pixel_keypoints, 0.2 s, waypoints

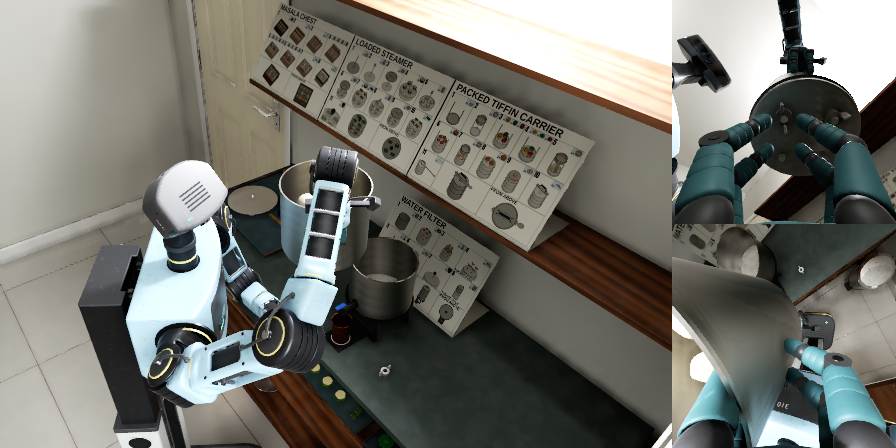R -13 25 1110, -6 56 83, 6 83 -55, 0, tips 18 -7 129, 19 7 131, -19 8 131, -19 -5 130. L -63 124 1259, 4 -79 -61, 100 -1 8, 23, tips 19 19 131, 19 -20 131, -19 -19 131, -19 20 131. Base. Camera 1317, 5 -78 -62

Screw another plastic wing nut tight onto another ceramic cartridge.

R495464496492507498492519499t500526482i500459465m500460466r500538466 L471628501481576501462576501t500500500i500500500m500499500r500501500 B515466500
